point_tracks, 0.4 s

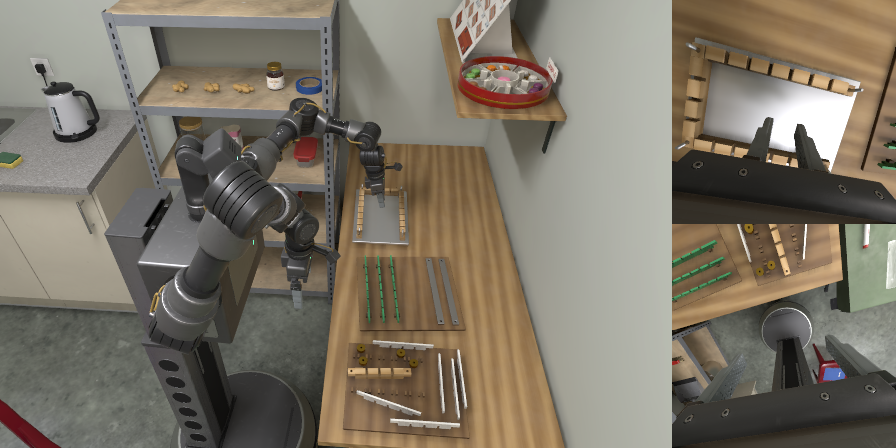R -84 156 1244, 1 75 66, -12 65 -75, 110. L 173 -87 1867, 22 74 64, -7 66 -75, 31. Base. Camera 1268, -1 -75 -66
0: (299.2, 250.6, 1.165)
1: (306.1, 266.1, 1.292)
2: (297.1, 304.7, 1.195)
10: (375.4, 174.7, 1.790)
11: (380.9, 204.4, 1.848)
12: (380.8, 196.0, 1.885)
base: (0.000, 0.000, 0.000)

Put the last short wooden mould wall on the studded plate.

0: (299.2, 250.7, 1.165)
1: (306.1, 266.2, 1.292)
2: (297.1, 304.8, 1.195)
10: (376.4, 195.6, 1.698)
11: (380.5, 226.3, 1.756)
12: (380.3, 217.0, 1.794)
